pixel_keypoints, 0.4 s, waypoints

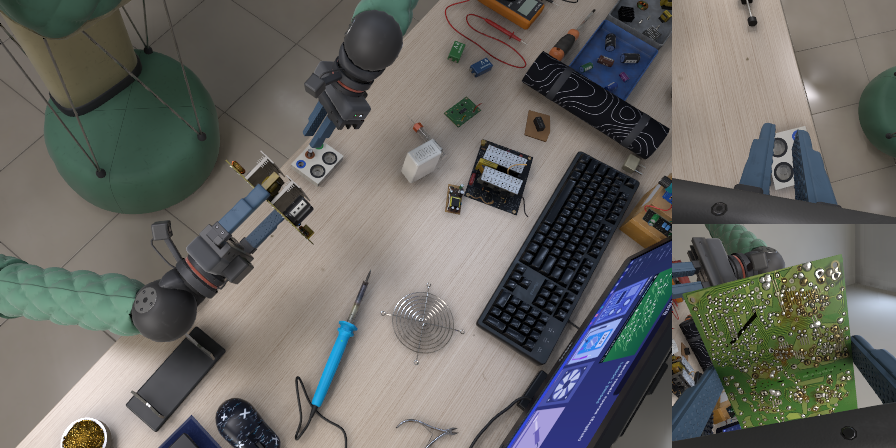R -94 -26 836, 70 -71 4, -14 -19 -97, 108. L -38 -155 1028, -46 59 67, -45 -80 39, 17. Base. Camera 1036, 7 -39 -92

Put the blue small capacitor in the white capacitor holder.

R374561500444483494422456506 L523303452462375383477398386 B500500500
